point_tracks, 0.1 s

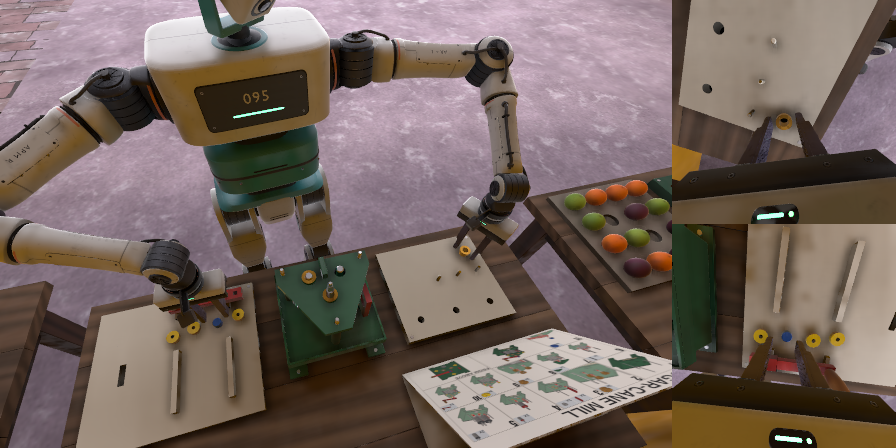R -296 218 724, -1 59 81, -97 20 -16, 42. L 375 73 863, -2 59 81, -70 -58 41, 43. Base. Camera 760, 2 -59 -81
0: (195.1, 293.1, 0.627)
1: (226.2, 309.7, 0.729)
2: (199.9, 315.9, 0.720)
10: (482.0, 224.0, 0.766)
11: (455.4, 241.7, 0.876)
12: (474.6, 255.1, 0.850)
base: (0.000, 0.000, 0.000)

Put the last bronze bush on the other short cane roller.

0: (194.9, 293.1, 0.627)
1: (226.0, 309.7, 0.729)
2: (199.8, 315.9, 0.720)
10: (482.1, 224.0, 0.766)
11: (461.4, 245.8, 0.868)
12: (468.3, 250.7, 0.858)
